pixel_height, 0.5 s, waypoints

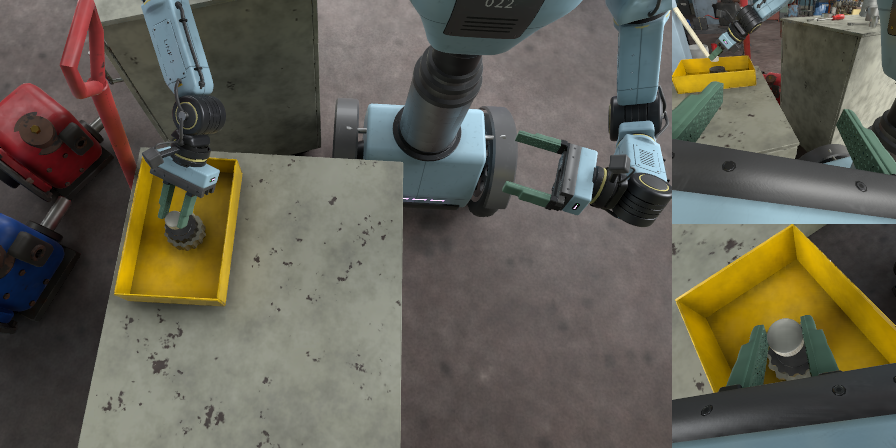R -300 869 310, -34 64 -68, -89 0 45, 32. L 328 744 369, -93 7 36, 37 20 91, 110. Camera 977, 2 95 32, 100 -2 0

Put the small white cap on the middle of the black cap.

R177221072500500500468 L517161233
